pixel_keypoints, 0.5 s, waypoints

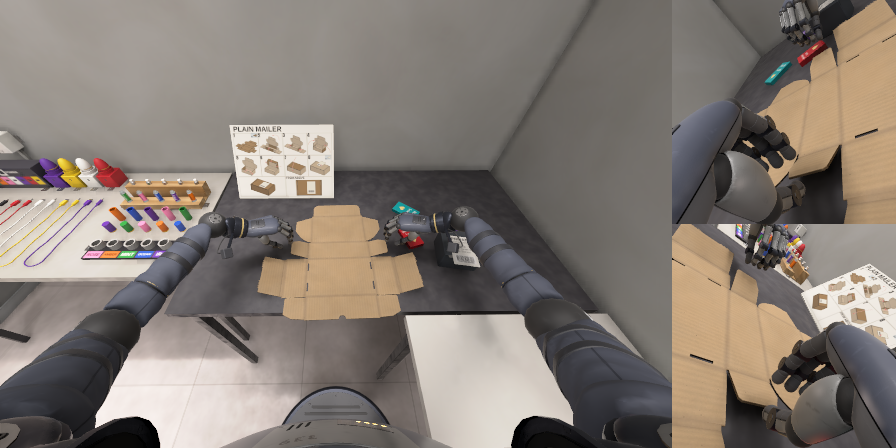R 194 54 762, -38 54 75, -88 -45 -11, 21, tips 16 29 125, 21 65 126, 4 65 125, -12 66 122, -28 68 109. L -174 63 755, 37 52 77, -87 49 8, 21, tips 16 -29 124, 21 -65 125, 4 -65 125, -12 -66 122, -28 -68 109. Base. Head 0 48. Camera 671, 0 -67 -74

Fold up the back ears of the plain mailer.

R578492509561525510548514506t500500500m500500500l500500500 L426498510443530511455518507t500500500i500501500m500500500l500500500 B500500500
